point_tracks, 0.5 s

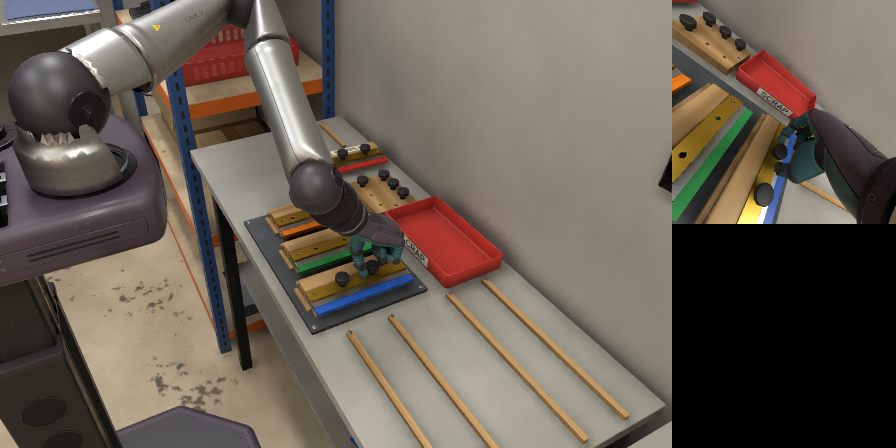R 66 71 968, 0 79 61, 89 -28 36, 17, tips 9 25 125, 21 67 126, 6 45 69, -10 42 61, -22 40 56. Base. Camera 1552, 0 -79 -61
0: (375.5, 208.6, 0.894)
1: (363.4, 266.8, 0.961)
2: (381.3, 260.4, 0.974)
3: (0.009, 0.025, 0.125)
4: (0.021, 0.067, 0.126)
5: (0.006, 0.045, 0.069)
6: (-0.010, 0.042, 0.061)
7: (-0.022, 0.040, 0.056)
base: (0.000, 0.000, 0.000)

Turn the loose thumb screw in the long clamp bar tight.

0: (375.5, 208.6, 0.894)
1: (367.6, 265.3, 0.964)
2: (377.4, 261.8, 0.971)
3: (0.008, 0.044, 0.124)
4: (0.024, 0.048, 0.122)
5: (0.006, 0.045, 0.068)
7: (-0.022, 0.040, 0.057)
